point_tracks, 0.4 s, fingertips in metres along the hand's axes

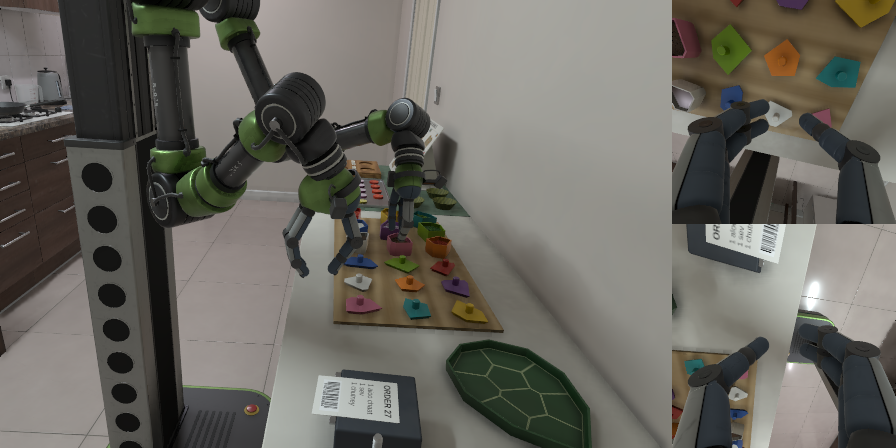R -27 61 688, -16 93 32, -95 -6 -29, 31, tips 0 -25 145, 12 24 147, -12 24 147. L 140 12 995, -8 88 46, 8 46 -88, 31, tips 0 25 145, 12 -23 147, -12 -23 147. Base. Camera 1353, 6 -93 -35
0: (329.7, 187.3, 0.650)
1: (333.6, 263.7, 0.696)
2: (301.1, 262.5, 0.681)
3 thumb: (0.000, -0.025, 0.145)
4 index: (0.012, 0.024, 0.147)
5 middle: (-0.012, 0.024, 0.147)
10: (407.0, 177.4, 0.940)
11: (401.1, 233.9, 0.973)
12: (396.4, 222.9, 1.018)
13 thumb: (0.000, 0.025, 0.145)
14 index: (0.012, -0.023, 0.147)
15 middle: (-0.012, -0.023, 0.147)
base: (0.000, 0.000, 0.000)

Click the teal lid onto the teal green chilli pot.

0: (329.8, 187.6, 0.650)
1: (333.6, 263.9, 0.696)
2: (301.2, 262.7, 0.681)
4 index: (0.012, 0.023, 0.146)
5 middle: (-0.012, 0.023, 0.146)
10: (424.9, 230.0, 0.892)
11: (417.3, 287.9, 0.922)
12: (416.4, 274.6, 0.968)
13 thumb: (0.000, 0.024, 0.145)
14 index: (0.012, -0.024, 0.146)
15 middle: (-0.012, -0.024, 0.146)
